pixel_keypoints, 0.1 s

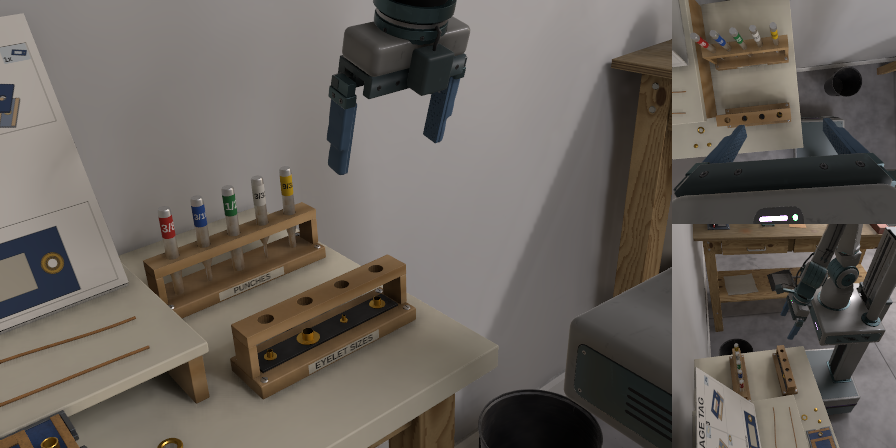R 51 -79 695, -10 77 63, 81 -31 51, 110. Camera 448, -6 -89 -45

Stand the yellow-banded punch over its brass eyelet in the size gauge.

R537265459455458468564402473
